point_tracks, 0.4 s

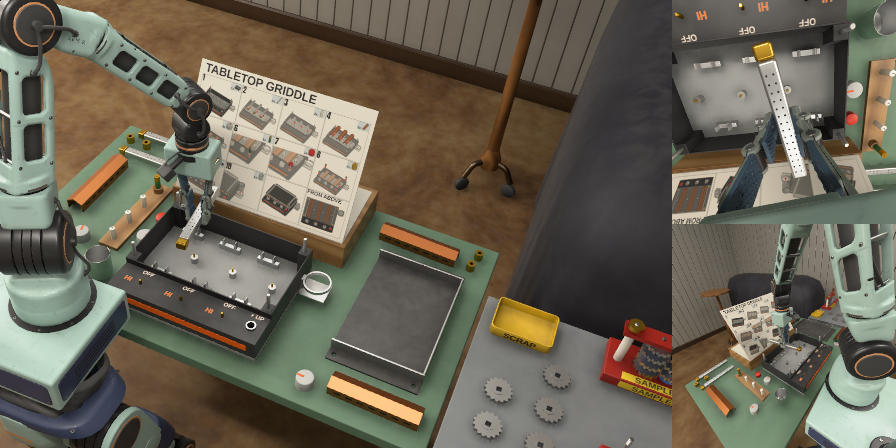R -287 -24 1532, -7 71 70, -96 -23 13, 21. Base. Camera 1241, 8 -71 -70
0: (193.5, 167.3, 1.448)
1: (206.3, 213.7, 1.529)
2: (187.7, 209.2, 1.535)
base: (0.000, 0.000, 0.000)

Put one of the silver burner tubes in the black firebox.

0: (210.7, 195.7, 1.456)
1: (221.0, 241.1, 1.535)
2: (206.1, 235.7, 1.543)
